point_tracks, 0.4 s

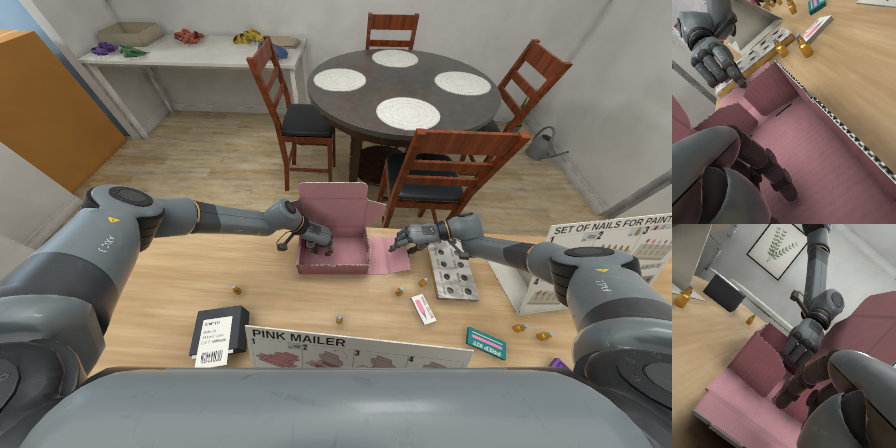R 224 88 781, -47 51 72, -88 -28 -38, 37, tips 17 10 124, 27 83 125, 6 44 75, -13 40 67. L -51 97 795, 0 59 81, -100 1 0, 11, tips 17 -27 124, 25 -65 125, 6 -44 74, -13 -40 66. Base. Head 0 54. Camera 721, 0 -58 -81
0: (425.5, 231.6, 0.695)
1: (405.4, 250.1, 0.792)
2: (392.8, 246.2, 0.771)
3: (0.017, 0.010, 0.124)
4: (0.027, 0.083, 0.125)
5: (0.006, 0.044, 0.075)
6: (-0.013, 0.040, 0.067)
10: (318.5, 231.5, 0.698)
11: (316.2, 250.3, 0.795)
12: (325.0, 250.2, 0.795)
13: (0.017, -0.027, 0.124)
14: (0.025, -0.065, 0.125)
15: (0.006, -0.044, 0.074)
16: (-0.013, -0.040, 0.066)
base: (0.000, 0.000, 0.000)
head: (0.000, 0.950)

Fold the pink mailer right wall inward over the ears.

0: (408.4, 229.3, 0.689)
1: (391.4, 248.5, 0.787)
2: (377.6, 244.6, 0.765)
3: (0.017, 0.009, 0.124)
4: (0.027, 0.084, 0.125)
6: (-0.013, 0.041, 0.067)
10: (318.2, 233.5, 0.707)
11: (316.5, 251.8, 0.804)
12: (324.4, 251.8, 0.804)
13: (0.014, -0.031, 0.123)
14: (0.025, -0.066, 0.125)
15: (0.006, -0.044, 0.075)
16: (-0.013, -0.040, 0.067)
head: (-0.001, 0.949)
